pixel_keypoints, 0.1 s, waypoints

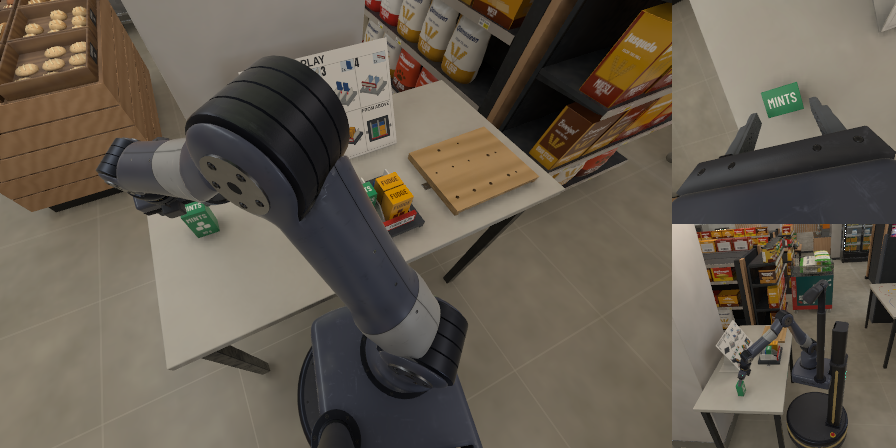R -341 -40 641, -14 21 97, 92 -33 20, 72. Base. Head -9 58. Camera 1505, 0 -52 -85

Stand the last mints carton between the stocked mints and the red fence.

R334450557338483549374467545 B500500500 E499499
